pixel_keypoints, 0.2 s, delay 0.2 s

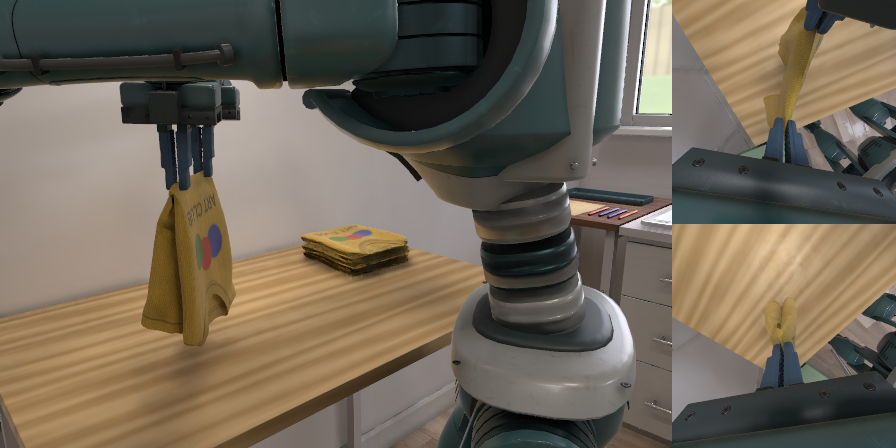R -201 -83 798, 0 99 15, 100 -1 5, 3. L -202 -57 676, -3 95 32, 100 1 5, 5. Base. Camera 1186, -2 -97 -23

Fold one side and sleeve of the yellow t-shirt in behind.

R370285488363408494381409487 L318278489337424486315423495
